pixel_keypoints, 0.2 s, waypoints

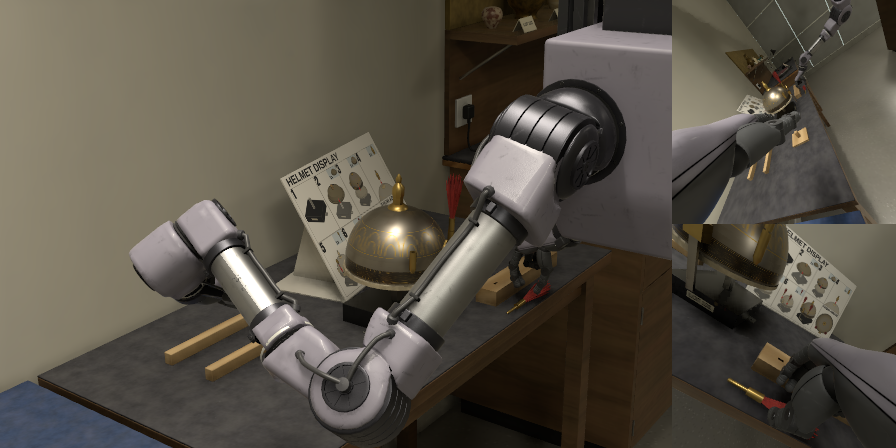R 407 128 2115, -8 93 37, -73 -30 61, 29, tips 15 25 124, 22 69 125, 5 69 125, -11 40 66, -27 38 60. L -140 163 1418, 9 86 50, -38 49 -78, 42, tips 69 -88 86, 30 -140 101, 5 -149 106, -20 -141 101, -44 -119 89. Base. Camera 1674, -3 -94 -34

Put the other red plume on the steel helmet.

R697524503701608502678595504t500500500i500499500r500500500l500500500 L389563500392686501410651499t500501500i500500500m500500501r500500501l500500499 B500499500
